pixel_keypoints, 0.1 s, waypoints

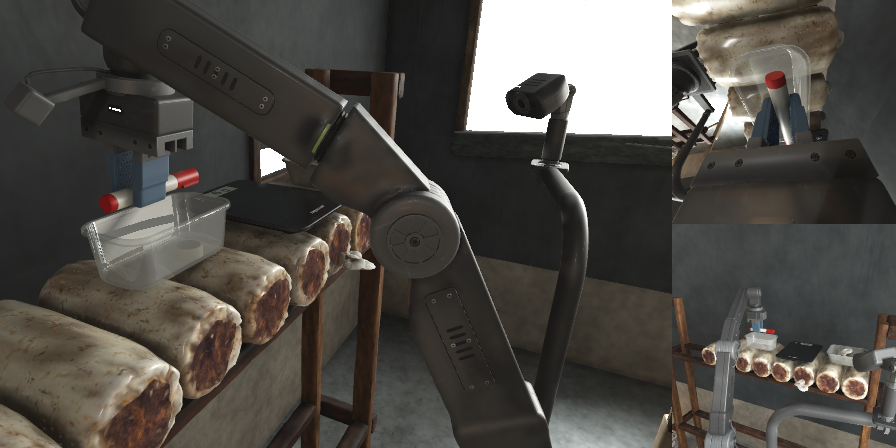R -209 -37 490, -14 91 38, -92 -27 30, 17. Camera 342, 3 -94 -35

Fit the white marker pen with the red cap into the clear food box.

R303299508317475511293463508
